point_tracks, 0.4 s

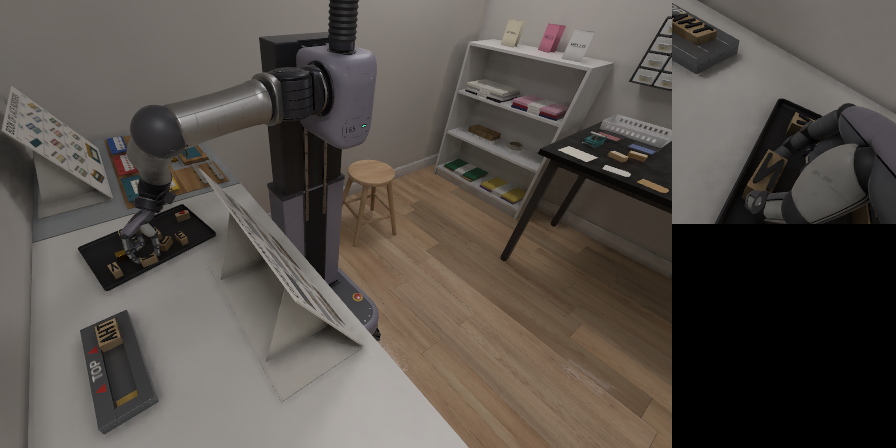R -478 81 803, 26 92 29, -77 38 -52, 19, tips 13 17 105, 13 60 105, 5 37 53, -9 35 48. Base. Camera 1416, 4 -78 -63
0: (124.2, 210.6, 0.768)
1: (154.0, 251.6, 0.813)
2: (137.3, 258.3, 0.792)
3: (0.013, 0.017, 0.105)
4: (0.013, 0.060, 0.105)
5: (0.005, 0.037, 0.053)
6: (-0.009, 0.035, 0.048)
base: (0.000, 0.000, 0.000)

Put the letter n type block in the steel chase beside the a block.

0: (109.8, 202.1, 0.726)
1: (137.2, 248.0, 0.762)
2: (126.1, 252.0, 0.749)
3: (0.014, 0.030, 0.102)
4: (0.014, 0.048, 0.103)
6: (-0.009, 0.036, 0.047)
